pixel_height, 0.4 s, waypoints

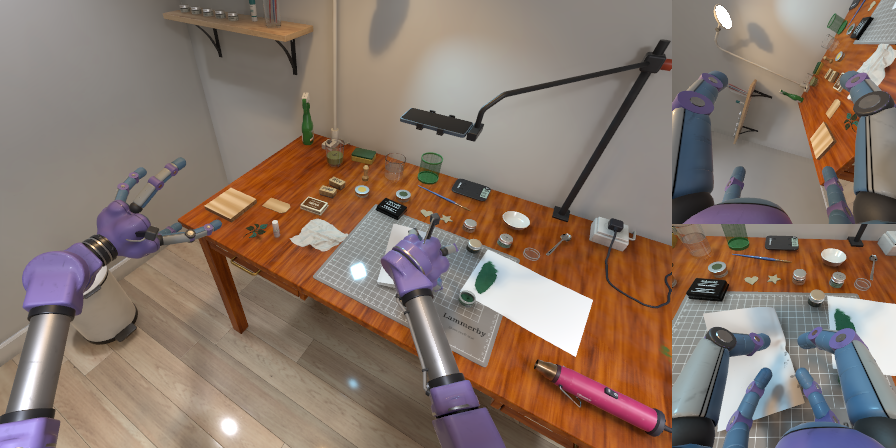R 257 701 620, 43 64 64, 36 52 -77, 60, tips 0 -40 179, 40 0 179, 0 40 179, -40 0 179. L -371 490 617, 43 7 90, 83 37 -42, 195, tips 0 110 179, 110 0 179, 0 -110 179, -110 0 179. Camera 785, 0 68 74, 100 0 0

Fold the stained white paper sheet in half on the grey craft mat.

R418276048502500502499t500500500i500500500r500500500 L176198296
